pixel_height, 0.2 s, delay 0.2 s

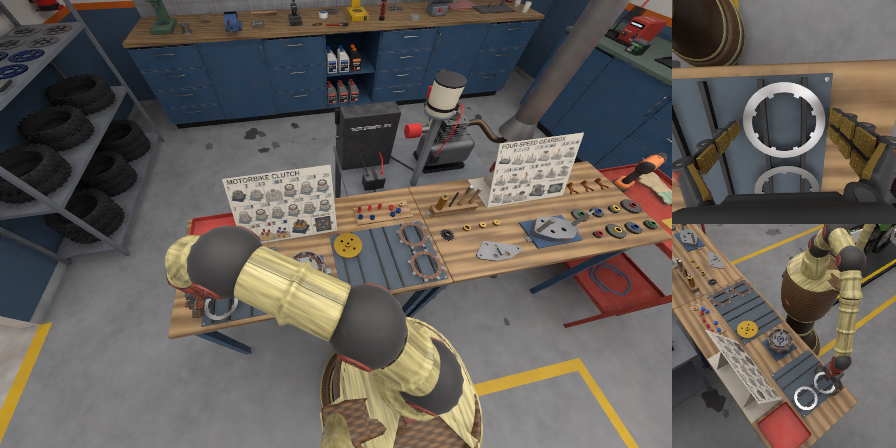R -423 924 264, 0 100 0, -98 0 -20, 132. Base. Camera 925, 1 83 56, 100 -1 0

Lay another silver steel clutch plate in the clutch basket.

R221302001500500500485 B500500500
